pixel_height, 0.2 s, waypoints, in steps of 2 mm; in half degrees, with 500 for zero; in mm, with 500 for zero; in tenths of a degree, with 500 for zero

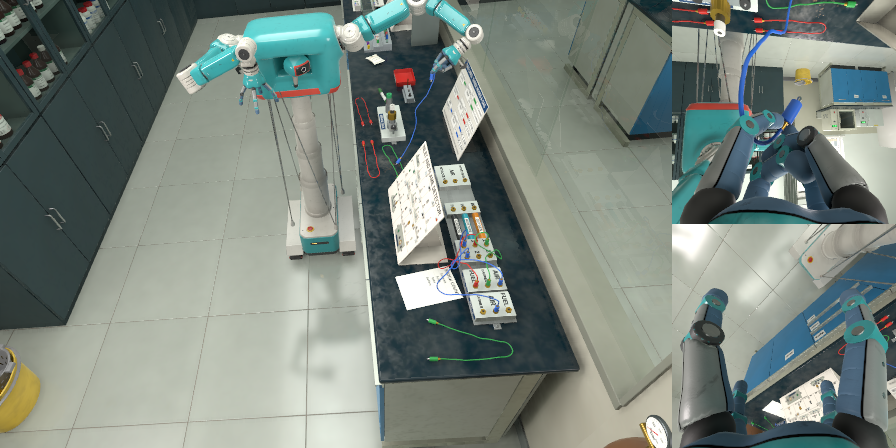R -390 936 1528, 0 100 0, 100 0 3, 126, tips 0 -73 123, 72 0 123, 0 72 123, -72 0 123. L 339 989 1745, -77 61 -17, 57 54 -62, 0, tips 0 -17 96, 10 0 123, 0 16 68, -6 0 123. Base. Camera 2226, -6 74 67, 100 8 0

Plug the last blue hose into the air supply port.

R258100645t500500500 L435069620500500500500t500494489i489500494m500501510r511500493 B500500500
